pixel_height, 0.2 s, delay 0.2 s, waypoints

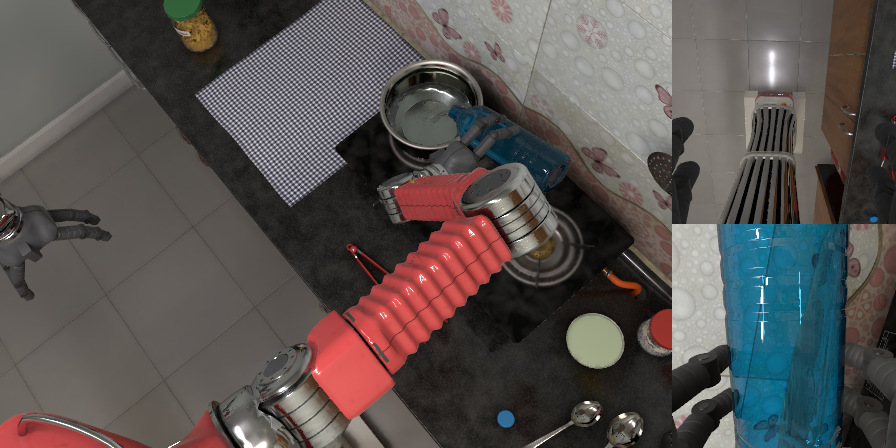R 167 1157 572, 81 24 53, -5 94 -34, 73, tips 19 -42 146, 18 47 147, -18 46 147, -18 -42 147. L -564 947 313, 0 100 0, 78 0 62, 126, tips 18 74 147, 18 -74 147, -18 -74 147, -18 74 147. Camera 1454, -12 93 34, 99 13 0

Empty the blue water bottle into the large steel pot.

R502141299499500498486t500518497i500469495m500470495r500527495 L059255507
